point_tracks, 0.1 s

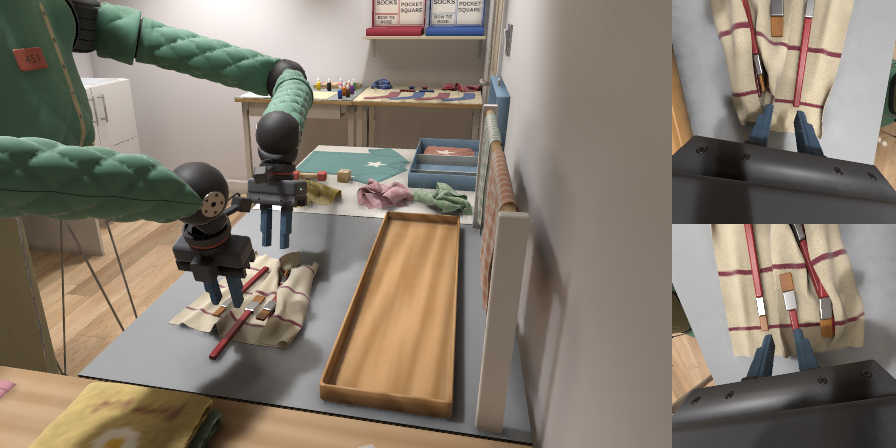R -178 120 879, 8 78 62, 97 10 -24, 28. L -119 34 1057, -4 99 13, -89 -10 45, 31. Base. Camera 494, -1 -93 -38
0: (209.7, 240.5, 0.804)
1: (212.6, 294.6, 0.884)
2: (239.5, 298.4, 0.873)
10: (276.3, 179.1, 1.042)
11: (263.9, 238.9, 1.069)
12: (285.5, 241.7, 1.046)
base: (0.000, 0.000, 0.000)

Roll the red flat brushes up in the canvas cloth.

0: (193.8, 233.6, 0.822)
1: (193.8, 292.2, 0.893)
2: (222.7, 296.5, 0.879)
10: (266.6, 178.9, 1.039)
11: (255.5, 237.2, 1.078)
12: (278.4, 241.0, 1.054)
